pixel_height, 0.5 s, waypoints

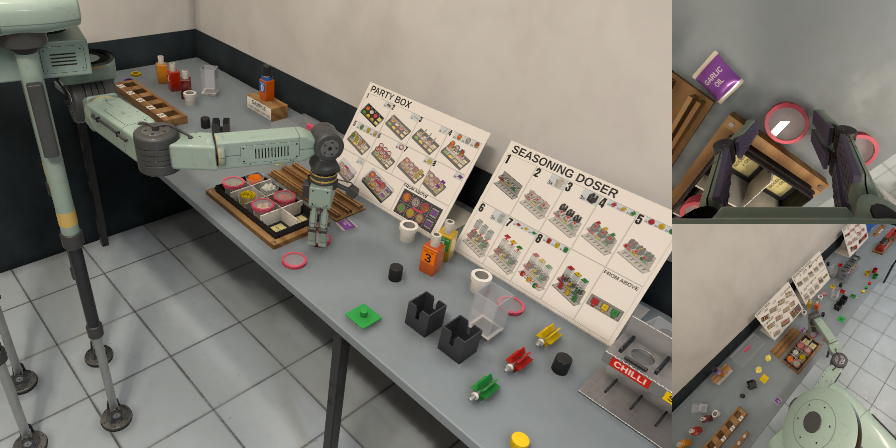R 17 791 1154, 0 100 1, -15 2 -99, 70. Base. Camera 819, 4 55 83, 100 -7 0

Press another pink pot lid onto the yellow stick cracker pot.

R319225044498500501498 B500500500
